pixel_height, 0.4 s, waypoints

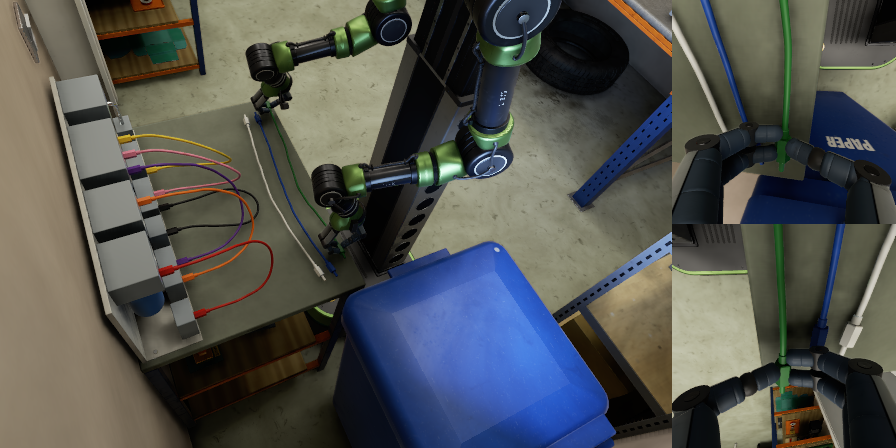R -66 1064 1068, -21 97 13, -86 -12 -49, 5, tips 0 -12 125, 12 10 130, -12 10 131. L 155 1064 592, -5 97 -25, 94 13 33, 4, tips 0 10 126, 12 -10 130, -12 -12 131. Base. Camera 1084, 12 84 53, 99 -14 0

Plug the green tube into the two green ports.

R267107024500500500495t500519487i500482487m500480486 L338247023500500500496t500486491i500513492m500516490 B500500500
